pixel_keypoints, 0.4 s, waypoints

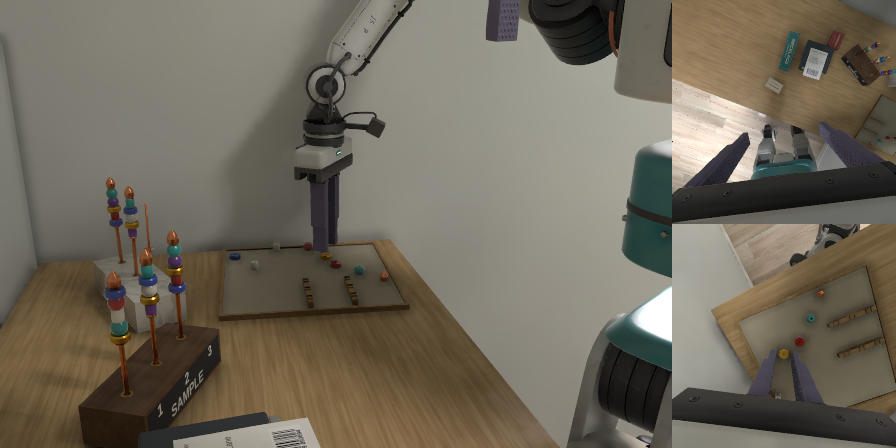R -18 27 1096, 0 95 32, -39 30 -87, 28. L 162 -123 404, 0 95 32, -66 -24 71, 128. Base. Camera 416, 0 -95 -32

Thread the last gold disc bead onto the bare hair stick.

R488436506 L787060500 B500500500
